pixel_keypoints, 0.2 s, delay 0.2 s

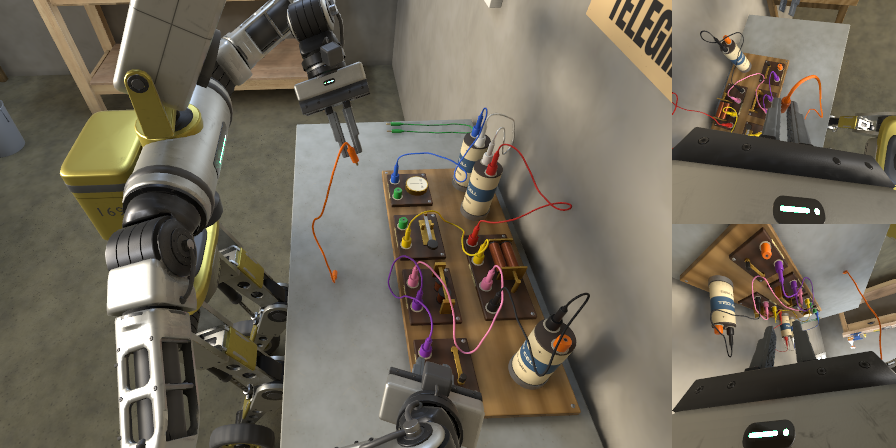R 134 205 597, 24 -10 97, -95 -22 21, 24. L 25 -124 701, 31 94 16, -95 29 15, 10. Base. Camera 845, -2 -66 -75

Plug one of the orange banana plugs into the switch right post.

R592785500 L495349437510466408523461419
